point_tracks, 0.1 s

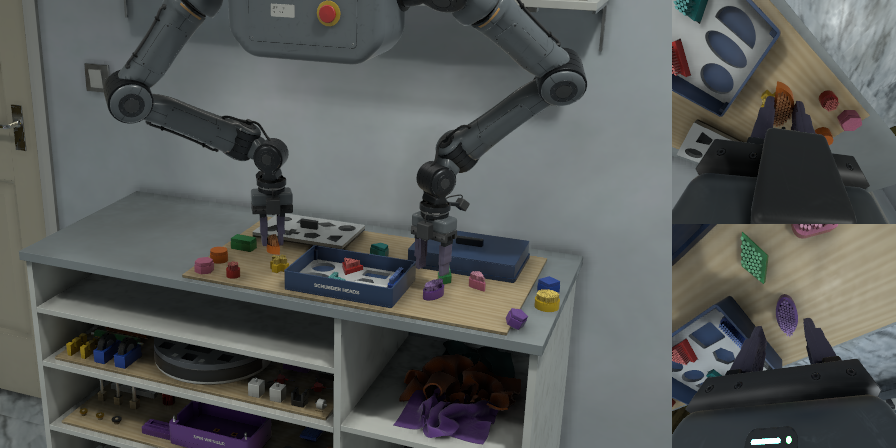R 221 96 2202, -1 94 34, 75 23 -62, 54. L -152 37 2295, -1 94 34, -99 4 -14, 28. Base. Camera 928, 1 -94 -34
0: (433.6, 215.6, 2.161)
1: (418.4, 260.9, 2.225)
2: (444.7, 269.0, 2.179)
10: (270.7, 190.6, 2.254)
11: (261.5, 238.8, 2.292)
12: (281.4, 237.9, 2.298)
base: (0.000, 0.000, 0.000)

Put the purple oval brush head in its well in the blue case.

0: (436.5, 219.0, 2.161)
1: (421.0, 263.9, 2.226)
2: (447.7, 272.8, 2.177)
10: (284.5, 194.2, 2.229)
11: (281.3, 243.1, 2.266)
12: (289.0, 241.8, 2.275)
